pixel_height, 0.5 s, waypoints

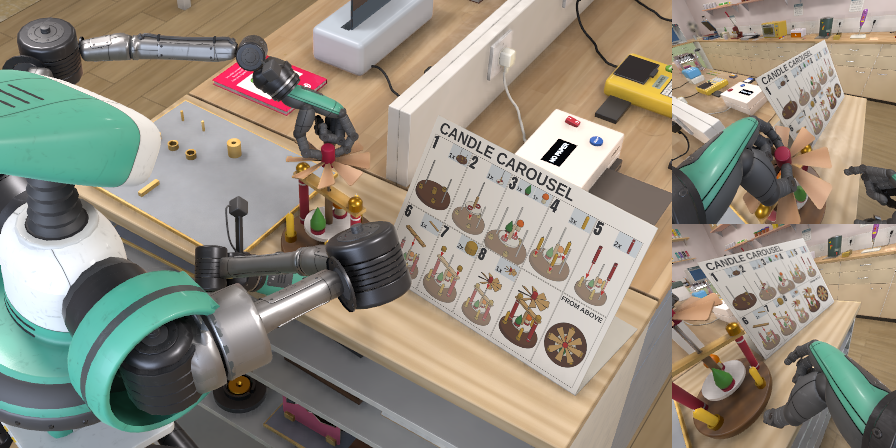R -55 1194 1192, 20 66 72, 96 0 -27, 52, tips 15 1 125, 15 92 126, 6 43 74, -9 41 66, -22 39 59. L -17 1066 1324, 12 87 -48, -98 2 -20, 9, tips 17 -29 108, 18 -62 108, 7 -45 63, -10 -43 56, -22 -42 51. Base. Camera 1277, 0 68 74, 100 1 0

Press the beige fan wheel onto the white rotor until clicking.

R307266083500499500499t500500500i500500500m500500501r500500499l500500499 L329163203500510500491t503486492i503516490m500500500r501501501l501500500 B500500500
